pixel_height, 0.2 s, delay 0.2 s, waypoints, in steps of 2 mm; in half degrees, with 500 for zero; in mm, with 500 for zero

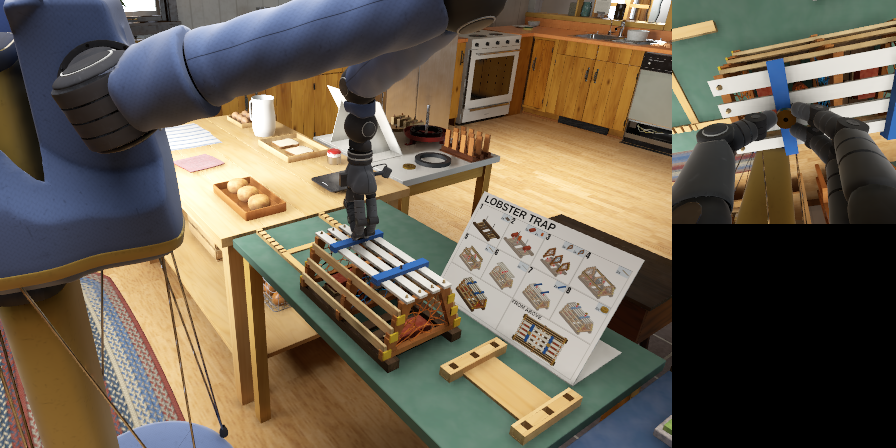R 63 594 1147, 1 100 -2, 34 -2 -94, 16, tips 0 -20 176, 15 18 177, -15 19 177. Camera 1575, 1 45 89, 100 -1 0

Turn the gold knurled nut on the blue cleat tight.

R357228491500549500486t500514494i500492497m500490496
